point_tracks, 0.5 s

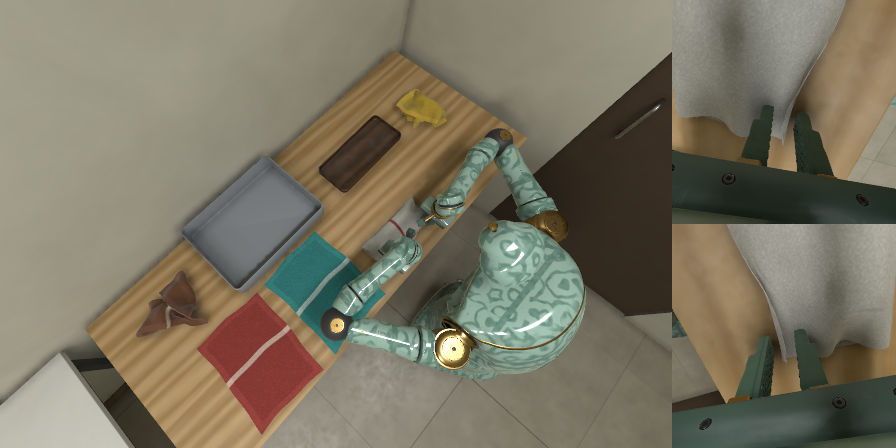R 335 -17 1227, -9 24 97, -73 -68 10, 22. L 187 130 1180, -9 24 97, 72 69 -11, 22. Base. Camera 1180, -2 -33 -94
0: (438.7, 209.4, 1.111)
1: (430.4, 222.3, 1.225)
2: (421.8, 214.6, 1.229)
10: (396.9, 254.5, 1.065)
11: (392.1, 263.8, 1.178)
12: (383.4, 255.6, 1.183)
base: (0.000, 0.000, 0.000)

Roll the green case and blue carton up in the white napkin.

0: (438.9, 209.6, 1.110)
1: (431.8, 223.3, 1.223)
2: (423.1, 215.7, 1.229)
10: (397.2, 254.4, 1.064)
11: (393.5, 265.0, 1.176)
12: (384.7, 256.8, 1.182)
